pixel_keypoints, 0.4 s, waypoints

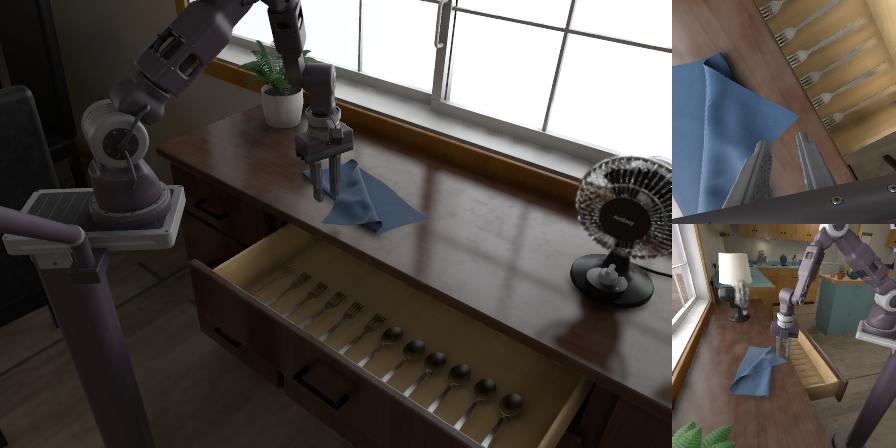R -21 -68 1220, 2 81 59, -85 33 -41, 30. Camera 856, 0 -82 -57

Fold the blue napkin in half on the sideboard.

R485388487497459486476468487
